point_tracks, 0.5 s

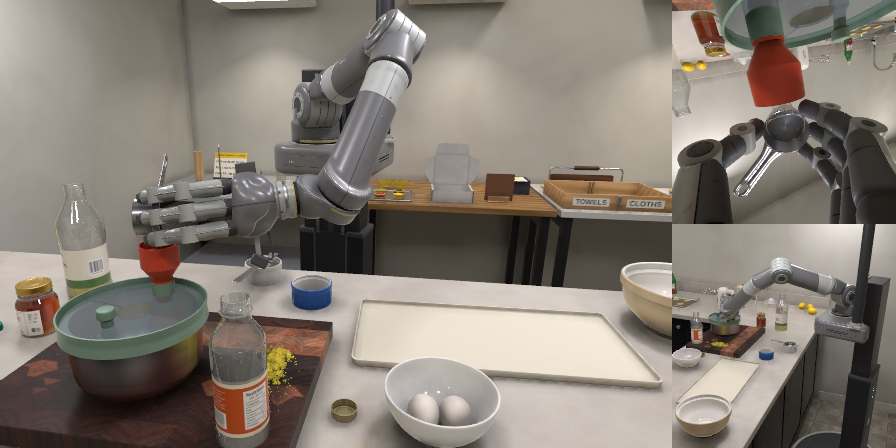R -265 -11 686, -98 14 -16, 17 4 -99, 52, tips 0 -36 176, 30 26 177, 0 39 178, -30 29 177. Base. Camera 445, 0 -96 -28
0: (239.7, 204.9, 0.706)
1: (163.9, 215.4, 0.722)
2: (153.8, 216.4, 0.651)
3: (0.000, -0.036, 0.176)
4: (0.030, 0.026, 0.177)
5: (0.000, 0.039, 0.178)
6: (-0.030, 0.029, 0.177)
base: (0.000, 0.000, 0.000)

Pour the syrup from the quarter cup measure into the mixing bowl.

0: (246.1, 234.9, 0.721)
1: (169.2, 217.5, 0.717)
2: (165.4, 219.1, 0.662)
3: (0.000, -0.021, 0.172)
4: (0.030, 0.025, 0.177)
5: (0.000, 0.024, 0.176)
6: (-0.030, 0.025, 0.177)
